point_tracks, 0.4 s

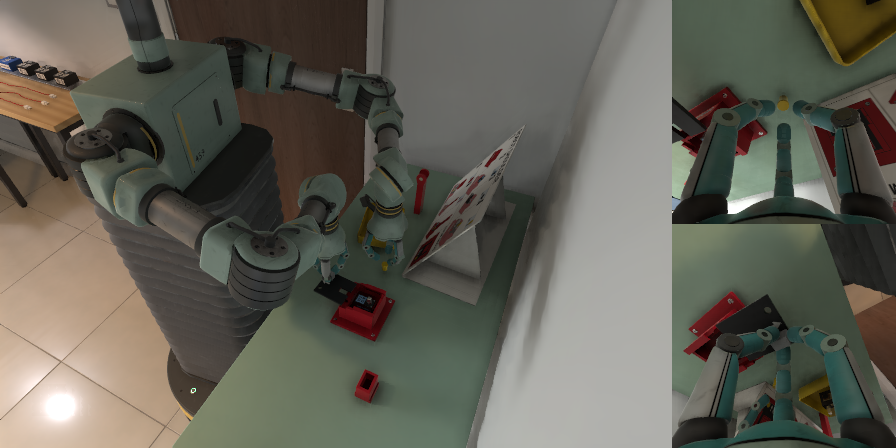R -19 115 1015, 3 73 68, 3 -68 73, 12, tips 0 -15 147, 11 6 146, -13 7 146. L 123 77 1061, 3 73 69, 45 -62 64, 25, tips 0 20 146, 17 -10 147, -18 -10 146. Base. Camera 860, -3 -73 -69
0: (324.6, 235.0, 0.934)
1: (326.6, 276.2, 1.003)
2: (327.3, 265.9, 1.027)
3: (0.000, -0.015, 0.147)
4: (0.011, 0.006, 0.146)
5: (-0.013, 0.007, 0.146)
10: (387.0, 218.8, 0.978)
11: (387.7, 248.1, 1.075)
12: (381.0, 260.1, 1.046)
13: (0.000, 0.020, 0.146)
14: (0.017, -0.010, 0.147)
15: (-0.018, -0.010, 0.146)
base: (0.000, 0.000, 0.000)

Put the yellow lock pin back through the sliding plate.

0: (329.4, 235.8, 0.937)
1: (331.3, 274.9, 1.010)
2: (331.5, 268.6, 1.025)
3: (-0.001, -0.007, 0.143)
4: (0.008, 0.004, 0.144)
5: (-0.006, -0.001, 0.142)
10: (387.0, 218.8, 0.978)
11: (387.8, 248.0, 1.075)
12: (380.9, 260.2, 1.046)
14: (0.018, -0.011, 0.146)
